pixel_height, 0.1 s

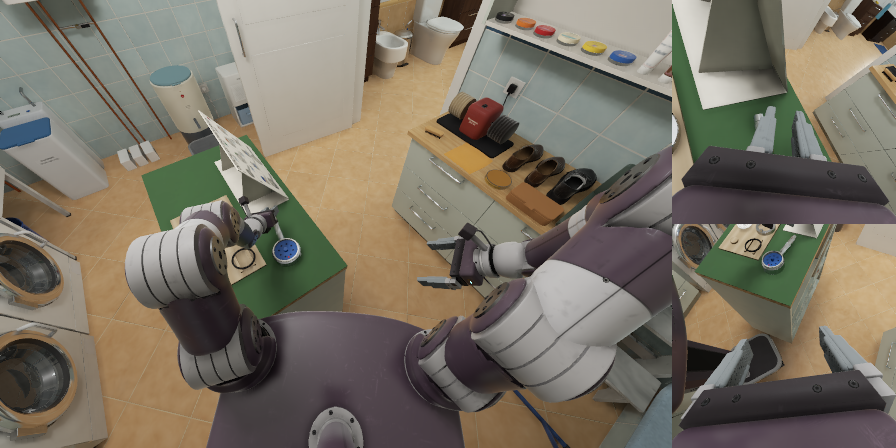R 234 577 264, -61 73 30, 40 -5 92, 94. L -246 764 567, 13 54 83, 97 -26 1, 26. Base. Camera 869, 0 83 55, 100 0 0

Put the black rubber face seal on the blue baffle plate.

R428262292 L265214095493482500500 B500500500
